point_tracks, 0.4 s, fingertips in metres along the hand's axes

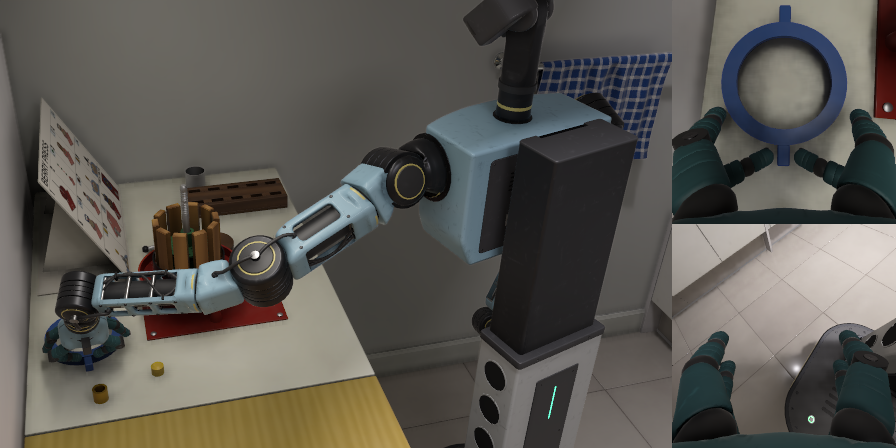R 494 391 1946, 64 73 22, -41 57 -71, 112, tips 19 -66 131, 19 66 131, -19 66 131, -19 -66 131. L -464 234 1535, -19 52 83, 93 -16 32, 112, tips 18 75 127, 19 -68 129, -19 -18 109, -19 18 109. Base. Camera 1857, 3 -85 -52
0: (514.3, 353.4, 1.920)
1: (551.0, 369.4, 1.993)
2: (538.1, 409.4, 1.899)
3 thumb: (0.019, -0.066, 0.131)
4 index: (0.019, 0.066, 0.131)
5 middle: (-0.019, 0.066, 0.131)
6 ring: (-0.019, -0.066, 0.131)
10: (81.5, 321.7, 1.435)
11: (121.4, 341.6, 1.556)
12: (48.4, 356.2, 1.514)
13 thumb: (0.018, 0.075, 0.127)
14 index: (0.019, -0.068, 0.129)
15 middle: (-0.019, -0.018, 0.109)
16 ring: (-0.019, 0.018, 0.109)
base: (0.000, 0.000, 0.000)

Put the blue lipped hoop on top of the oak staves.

0: (514.3, 353.3, 1.920)
1: (551.0, 369.4, 1.993)
2: (538.1, 409.4, 1.899)
10: (82.5, 327.1, 1.442)
11: (122.1, 346.5, 1.563)
12: (49.6, 361.2, 1.521)
14 index: (0.019, -0.076, 0.126)
